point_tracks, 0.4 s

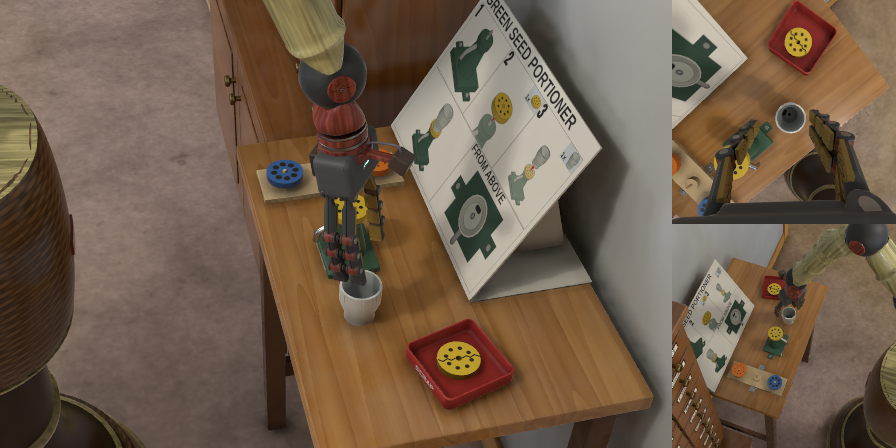R 36 35 1435, 15 78 61, -42 61 -67, 79. Camera 1122, 3 -73 -68
0: (349.6, 178.4, 1.362)
1: (376.2, 226.6, 1.469)
2: (346.6, 272.4, 1.402)

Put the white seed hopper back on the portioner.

0: (366.4, 199.2, 1.353)
1: (378.1, 242.9, 1.468)
2: (347.0, 288.8, 1.402)
